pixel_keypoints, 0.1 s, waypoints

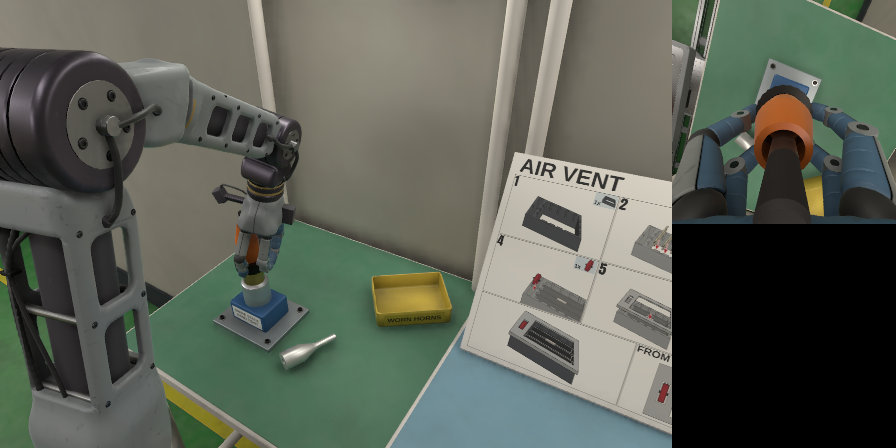R -138 68 884, -15 80 59, 22 -55 81, 50, tips 19 -32 146, 18 34 147, -18 5 139, -18 -5 139. Camera 684, -6 -83 -55

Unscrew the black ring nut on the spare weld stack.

R424455538431554526414535503t500535487i500452479m500485492r500515492
